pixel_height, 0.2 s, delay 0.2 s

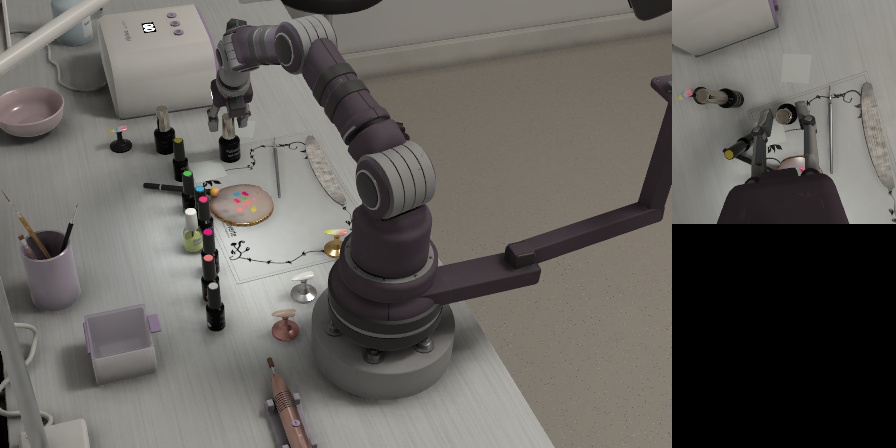R -139 763 1133, -14 87 48, 96 0 29, 31. Camera 831, 2 65 76, 100 -3 0

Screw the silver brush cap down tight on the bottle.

R228120068505394506500
